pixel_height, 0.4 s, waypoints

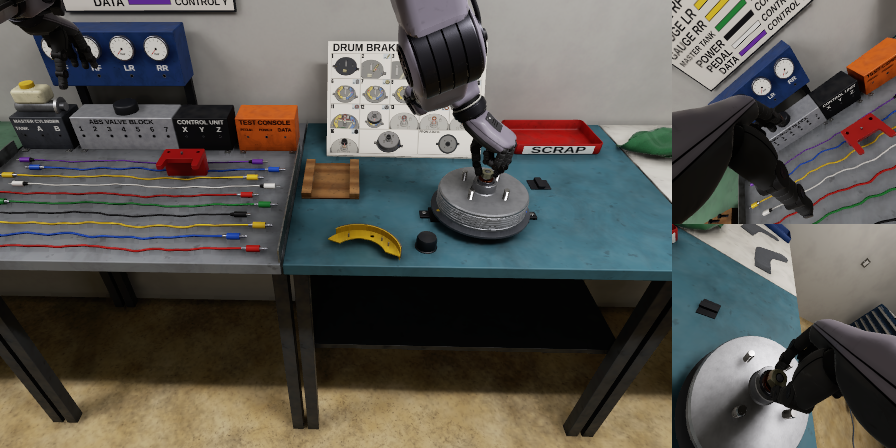R 318 513 813, -1 100 0, 92 0 -39, 9, tips 14 29 124, 22 62 125, 5 44 69, -11 40 61, -27 38 55. L -543 334 927, 0 100 0, -1 0 -100, 96, tips 15 12 123, 26 -105 124, 5 -106 125, -16 -106 122, -40 -102 103. Base. Camera 635, -1 63 78, 100 1 0

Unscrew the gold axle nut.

R488170122502403500491t503515496i499483494m500500496r500501496l500501497 L076072300 B500500500
